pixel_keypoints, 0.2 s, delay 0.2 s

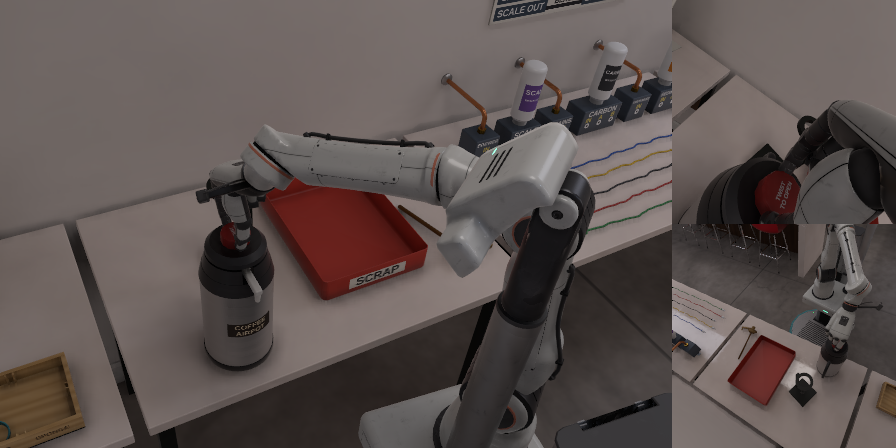R -196 13 1265, -8 74 66, -46 -62 64, 28, tips 20 33 176, 21 100 178, 9 64 89, -14 61 80, -31 59 72. Base. Camera 1986, 7 -74 -67

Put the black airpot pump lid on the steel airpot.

R396436503396518506400501501t503528493i505470492m500500500r500500500l501500500 B500500500
